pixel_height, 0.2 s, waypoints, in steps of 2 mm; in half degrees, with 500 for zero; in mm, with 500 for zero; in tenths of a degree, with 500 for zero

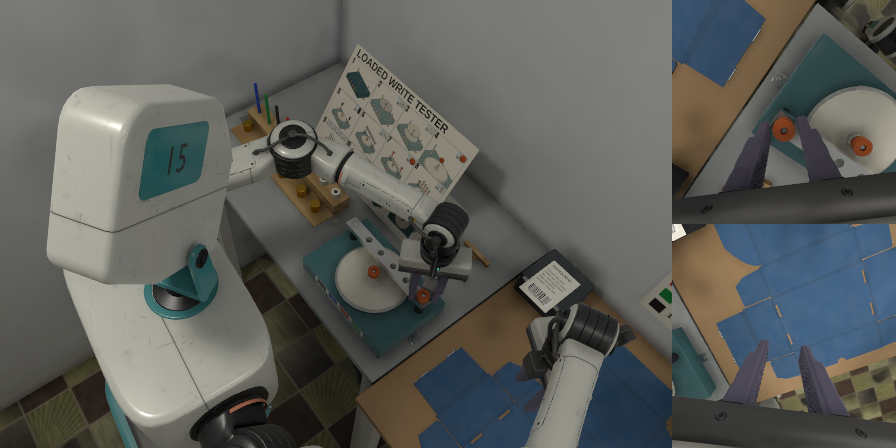R 347 957 305, 0 100 1, 11 1 -99, 40. L 203 1062 539, 0 100 0, -99 0 15, 35. Base. Camera 1997, 2 83 56, 100 -2 0

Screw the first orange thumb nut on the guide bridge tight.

R528390520 L422293467500499500500
